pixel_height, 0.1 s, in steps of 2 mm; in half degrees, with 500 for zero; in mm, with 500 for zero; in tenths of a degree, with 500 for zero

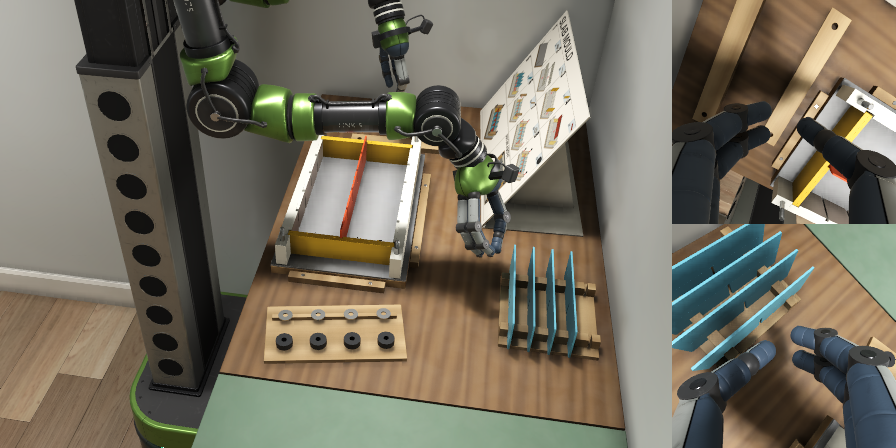R 251 854 958, 18 79 -59, -75 -28 -60, 13, tips 0 -16 146, 12 14 146, -12 14 146. L 126 823 1434, 12 99 8, 26 4 -97, 22, tips 0 20 145, 12 -19 146, -12 -19 146. Base. Camera 1833, 0 64 76, 100 0 0

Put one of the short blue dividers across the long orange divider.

R501259487532543492500t500500500i500499500m500499500 L396083505500500500501t500500500i500500500m500500500
